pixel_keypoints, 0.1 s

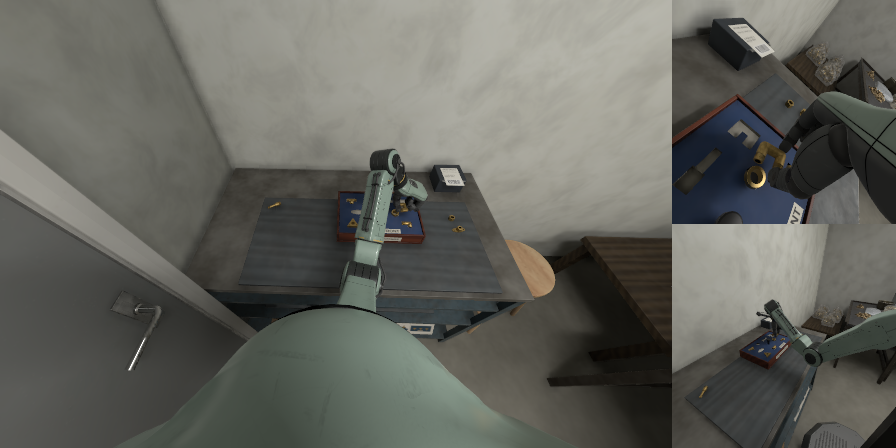R 259 -60 845, -1 61 79, 100 -7 7, 14, tips 20 34 148, 20 80 150, 8 54 76, -13 51 67. Base. Camera 1544, 0 -60 -80

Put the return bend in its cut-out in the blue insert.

R578431533567466532571466529t501512497i502488497m500499501r500499501 B500500500
